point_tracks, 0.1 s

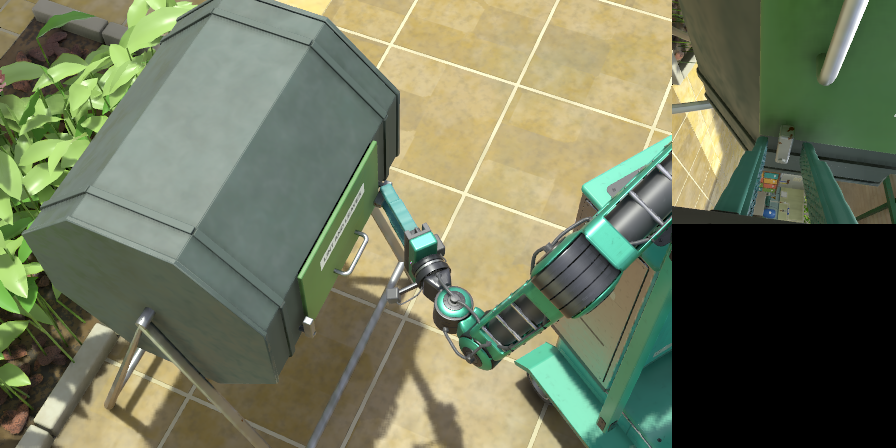R 102 -52 1974, -41 -77 50, -5 -52 -85, 36. Camera 1822, -6 -52 -85
0: (414.3, 244.2, 1.915)
1: (386.9, 204.5, 1.998)
2: (386.6, 188.8, 1.950)

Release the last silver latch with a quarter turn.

0: (414.4, 244.1, 1.915)
1: (386.9, 199.6, 1.983)
2: (386.7, 193.9, 1.966)
